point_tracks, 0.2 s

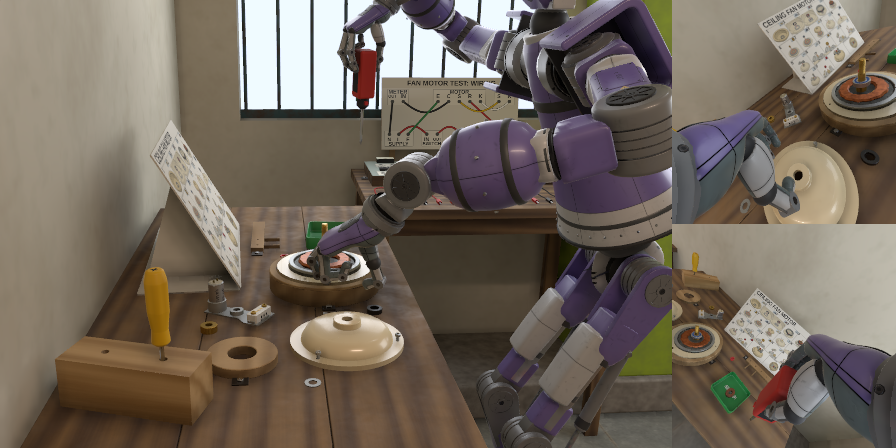R 58 -357 1579, -2 96 29, -95 8 -31, 36, tips 18 13 124, 23 63 126, 6 65 124, -10 43 55. L 17 99 1090, 3 90 43, 96 9 -26, 32, tips 16 -15 108, 16 -79 109, 6 -44 74, -10 -40 66. Base. Camera 509, 1 -96 -29
0: (362.3, 9.6, 1.544)
1: (372.4, 65.0, 1.587)
2: (349.2, 65.2, 1.570)
3: (0.018, 0.013, 0.124)
4: (0.023, 0.063, 0.126)
5: (0.006, 0.065, 0.124)
6: (-0.010, 0.043, 0.055)
10: (344.1, 216.8, 1.038)
11: (362.1, 288.4, 1.083)
12: (330.2, 284.5, 1.097)
13: (0.016, -0.015, 0.108)
14: (0.016, -0.079, 0.109)
15: (0.006, -0.044, 0.074)
16: (-0.010, -0.040, 0.066)
base: (0.000, 0.000, 0.000)

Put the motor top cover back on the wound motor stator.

0: (362.2, 9.2, 1.543)
1: (369.3, 64.6, 1.585)
2: (352.2, 64.8, 1.572)
3: (0.020, 0.057, 0.110)
4: (0.020, 0.041, 0.117)
5: (0.005, 0.047, 0.116)
10: (344.4, 240.1, 1.052)
11: (362.1, 309.9, 1.097)
12: (330.5, 305.7, 1.110)
13: (0.015, -0.015, 0.109)
14: (0.016, -0.080, 0.109)
15: (0.006, -0.043, 0.074)
